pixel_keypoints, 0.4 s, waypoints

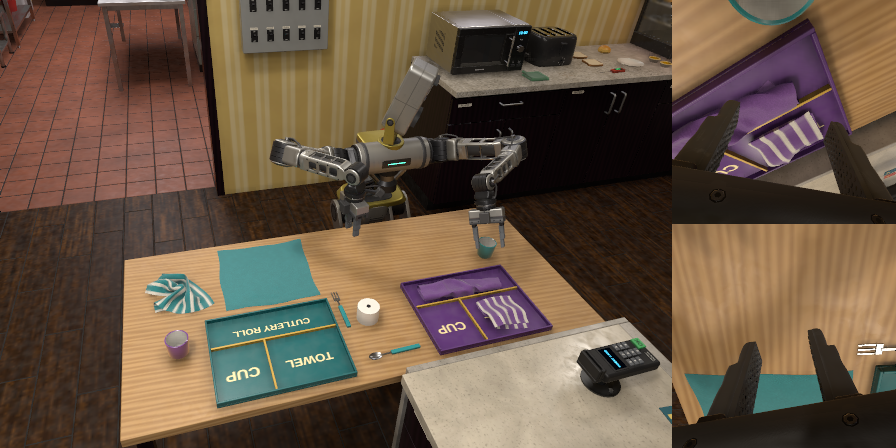R 53 15 1731, -4 81 58, 46 53 -71, 40. L 518 68 1763, 14 98 11, 88 -7 -46, 71. Base. Camera 1178, 4 -81 -58

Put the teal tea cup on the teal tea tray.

R517460500 L648468516666517524635521513 B500500500
